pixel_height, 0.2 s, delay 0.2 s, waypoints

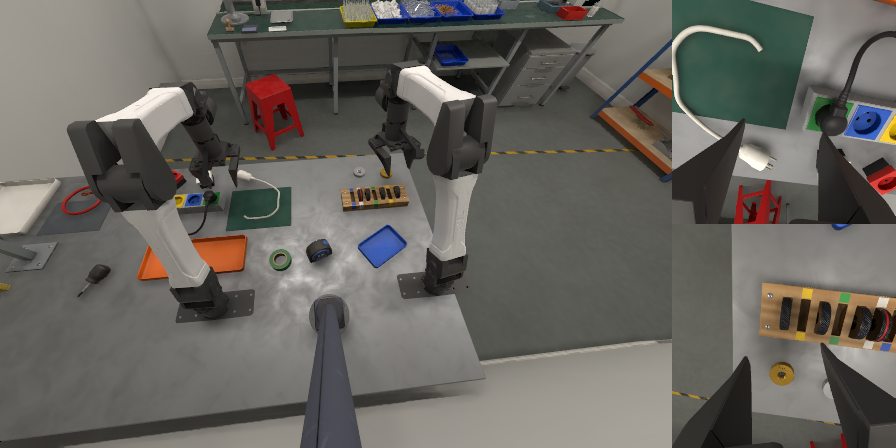R 197 513 507, 8 99 -11, -91 3 -40, 71. L -348 529 457, -2 100 0, -99 -2 -10, 75. Camera 630, 0 86 51, 100 0 0

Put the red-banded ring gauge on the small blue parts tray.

R390172110496468494496
